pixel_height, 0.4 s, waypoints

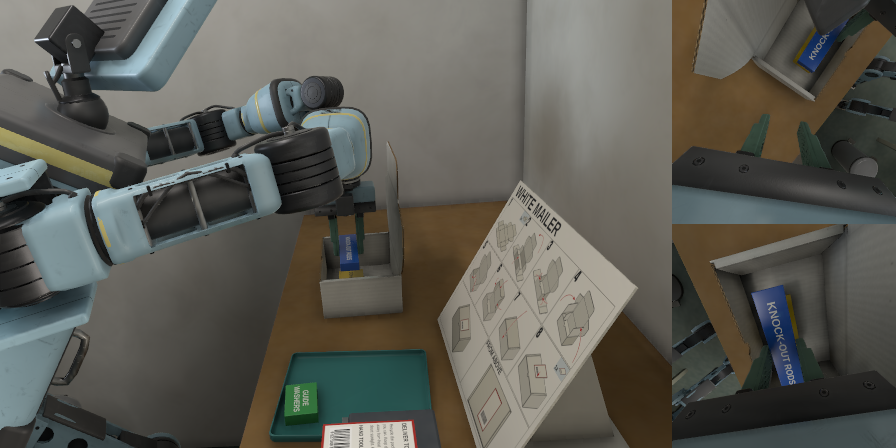R -12 406 1009, 0 100 -2, 100 0 1, 34. L -27 345 1182, 7 97 -21, -94 -1 -35, 40. Base. Camera 497, -3 33 94, 100 9 0

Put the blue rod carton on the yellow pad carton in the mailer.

R349268045501500500497 L337190152500500500499 B500500500
